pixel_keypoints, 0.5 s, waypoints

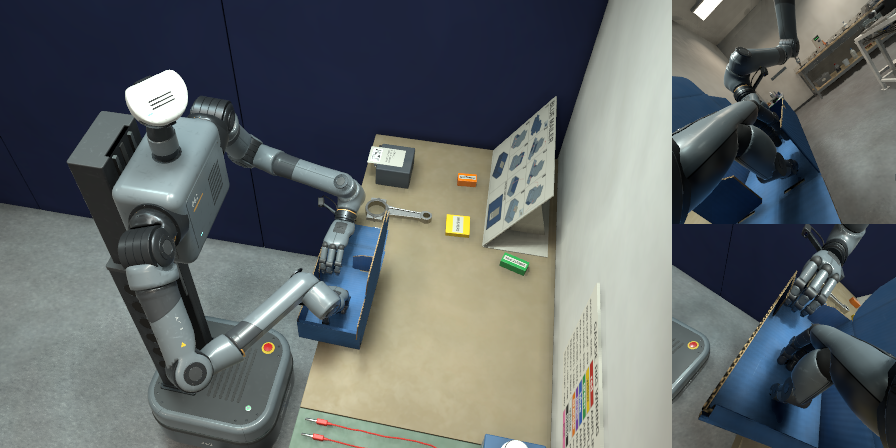R -16 251 1855, 0 70 71, 32 -68 67, 31, tips 17 23 123, 26 70 125, 6 71 124, -15 71 121. L -19 122 1941, -11 93 36, 26 -32 91, 31, tips 17 -23 124, 26 -71 125, 6 -71 124, -15 -71 121. Base. Camera 2406, -2 -64 -77

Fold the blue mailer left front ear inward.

R493596504489649501496625504t500500500i500504500m500500500r500500500 L501481520501532522498544515t500508499i501490500m500492500r499493500 B500500500
